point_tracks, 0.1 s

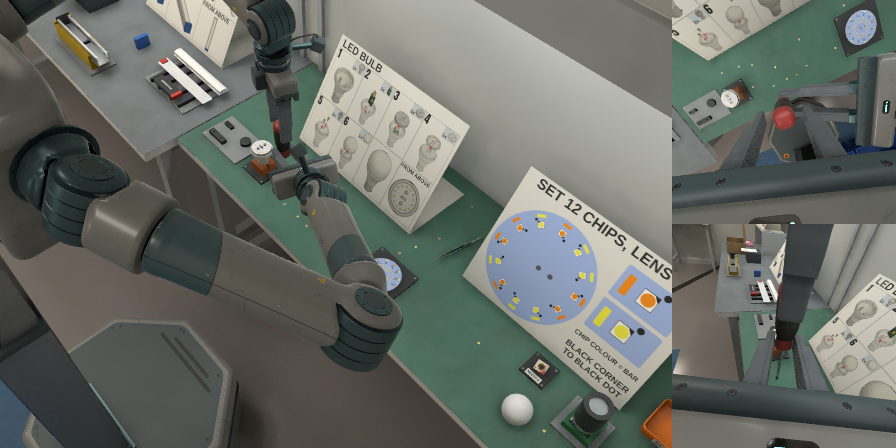R -111 -154 1435, -34 -44 83, 93 -30 22, 27. L -115 -203 1379, 0 60 80, 38 74 -55, 56. Base. Camera 1277, 0 -61 -79
0: (300.0, 172.4, 1.335)
1: (273.2, 154.6, 1.430)
2: (293.6, 148.7, 1.440)
10: (275.6, 80.5, 1.283)
11: (285.9, 137.2, 1.358)
12: (273.8, 113.2, 1.400)
base: (0.000, 0.000, 0.000)

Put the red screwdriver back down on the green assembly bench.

0: (299.9, 172.4, 1.335)
1: (279.0, 152.8, 1.433)
2: (287.7, 150.3, 1.437)
10: (273.9, 62.9, 1.250)
11: (284.4, 122.1, 1.325)
12: (272.0, 98.0, 1.367)
